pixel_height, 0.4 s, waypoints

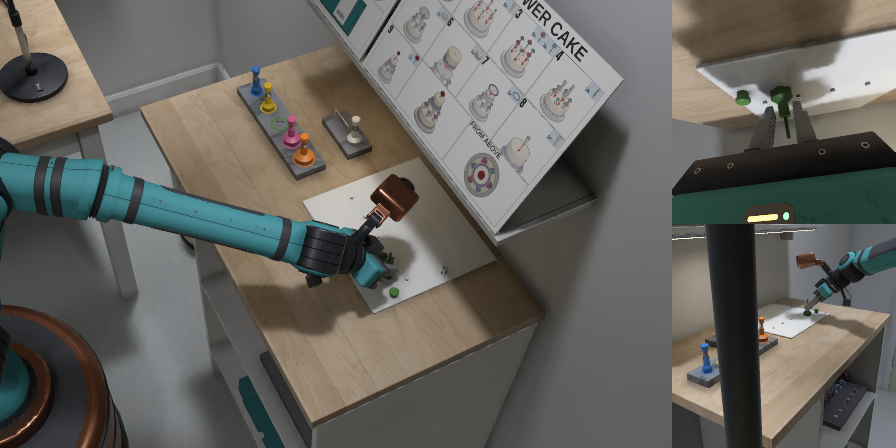R 154 1372 962, 59 71 38, -54 0 84, 25. Camera 1415, 3 79 61, 100 -4 0

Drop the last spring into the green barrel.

R384249105498503503500
